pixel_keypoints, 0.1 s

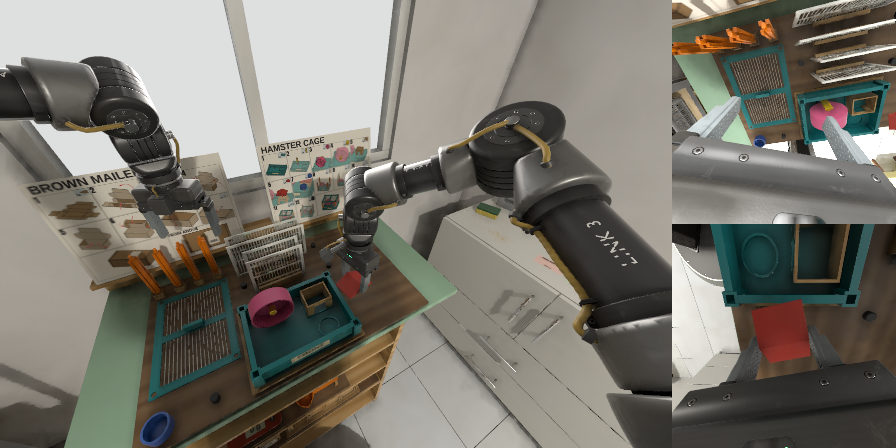R 51 155 631, -1 81 59, -65 -45 62, 59. L -335 16 526, 0 78 63, 100 -3 4, 110. Base. Camera 1478, 0 -78 -63

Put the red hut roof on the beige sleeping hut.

R496529489503594483489570484 L330440501 B500500500
